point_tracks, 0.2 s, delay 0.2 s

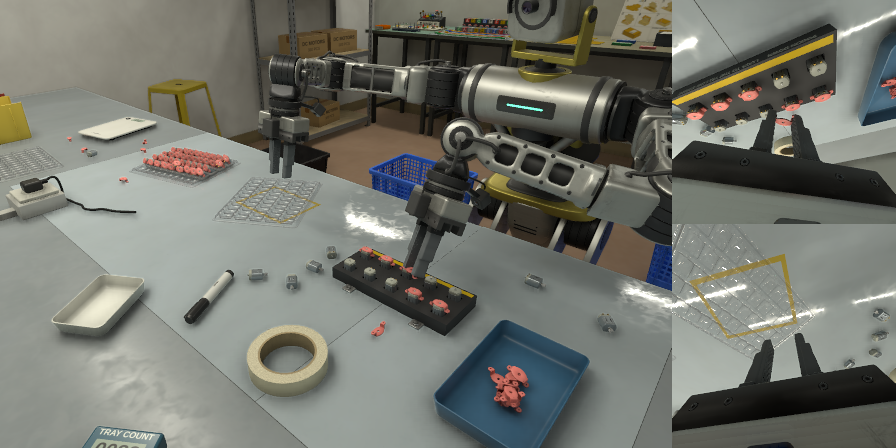R -121 -118 1003, -10 93 36, 73 32 -60, 31. L 127 67 732, -32 93 18, 26 27 -93, 23. Base. Camera 486, -2 -88 -48
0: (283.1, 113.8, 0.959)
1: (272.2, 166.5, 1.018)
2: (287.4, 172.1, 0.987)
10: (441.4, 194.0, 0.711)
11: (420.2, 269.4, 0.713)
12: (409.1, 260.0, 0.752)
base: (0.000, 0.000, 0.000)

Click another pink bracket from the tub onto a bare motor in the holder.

0: (283.1, 113.9, 0.959)
1: (272.2, 166.5, 1.018)
2: (287.4, 172.1, 0.987)
10: (412.8, 199.0, 0.725)
11: (395.1, 271.8, 0.738)
12: (385.4, 267.1, 0.750)
